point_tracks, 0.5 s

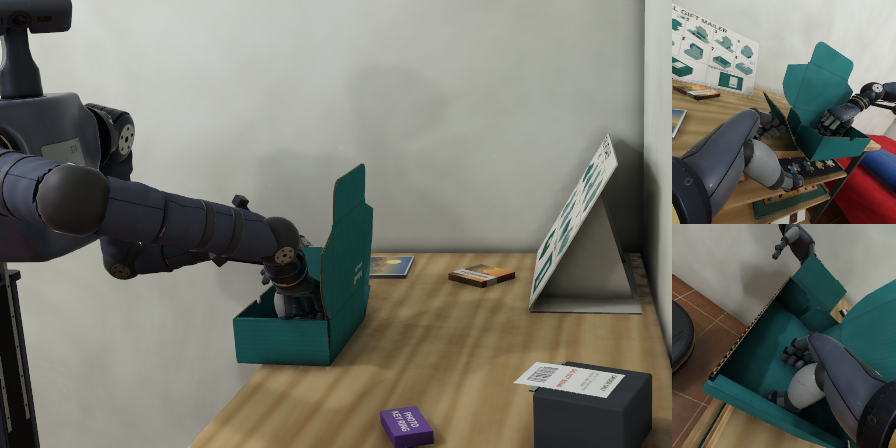R -62 193 1476, 8 98 21, 26 -22 94, 51, tips 15 14 125, 21 79 126, 4 81 126, -12 81 121, -28 83 109. L -96 94 1748, -6 61 -79, -90 30 30, 76, tips 15 -2 125, 21 -92 125, 4 -92 125, -13 -93 122, -27 -93 108. Base. Camera 510, -6 -98 -21
0: (290.8, 269.7, 1.452)
1: (290.5, 347.6, 1.443)
2: (303.3, 332.8, 1.510)
3: (0.015, 0.014, 0.125)
4: (0.021, 0.079, 0.126)
5: (0.004, 0.081, 0.126)
6: (-0.012, 0.081, 0.121)
7: (-0.028, 0.083, 0.109)
10: (292.0, 232.7, 1.843)
11: (264.3, 278.0, 1.763)
12: (307.8, 264.1, 1.734)
13: (0.015, -0.002, 0.125)
14: (0.021, -0.092, 0.125)
15: (0.004, -0.092, 0.125)
16: (-0.013, -0.093, 0.122)
17: (-0.027, -0.093, 0.108)
base: (0.000, 0.000, 0.000)

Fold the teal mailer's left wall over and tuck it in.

0: (291.8, 280.8, 1.456)
1: (289.3, 360.0, 1.439)
2: (304.4, 343.1, 1.518)
3: (0.015, 0.009, 0.125)
4: (0.021, 0.092, 0.126)
5: (0.004, 0.083, 0.126)
6: (-0.012, 0.080, 0.121)
7: (-0.028, 0.082, 0.109)
10: (298.0, 224.1, 1.812)
11: (273.3, 278.0, 1.752)
12: (306.5, 256.4, 1.700)
14: (0.021, -0.093, 0.125)
15: (0.004, -0.092, 0.126)
17: (-0.028, -0.093, 0.107)
